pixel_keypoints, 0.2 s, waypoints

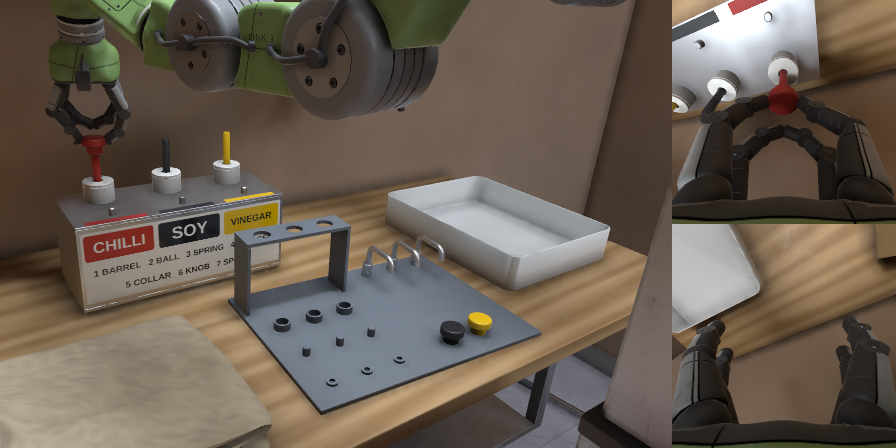R 59 -252 1231, -7 92 39, -97 2 -22, 126, tips 18 -74 147, 18 74 147, -18 74 147, -18 -74 147. L -373 -144 911, -16 76 63, -95 5 -30, 26, tips 18 20 146, 18 -22 146, -18 -5 141, -18 5 141. Base. Camera 501, 6 -92 -39

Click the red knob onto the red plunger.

R531228501 L248245499246355502268354497t500467483i500547473m500527482r500473482 B500500500
